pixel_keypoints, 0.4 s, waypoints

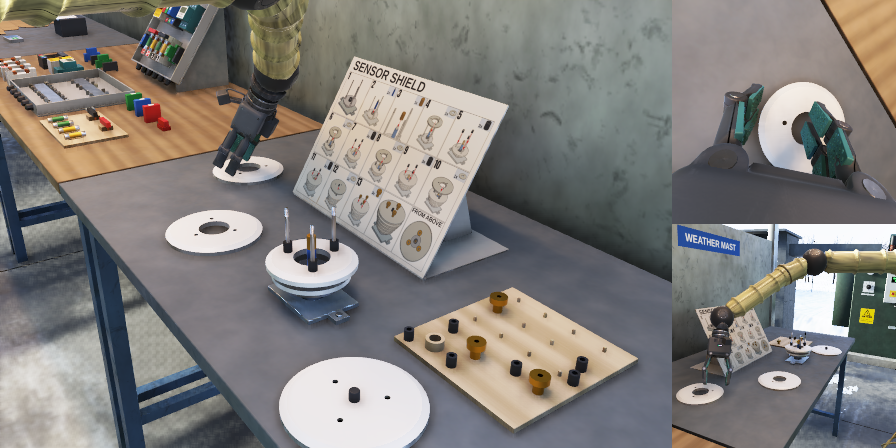R -218 -143 1454, -45 67 59, 31 -51 81, 62. Camera 555, 0 -90 -43

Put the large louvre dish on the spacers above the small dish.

R419350507389426507406401507
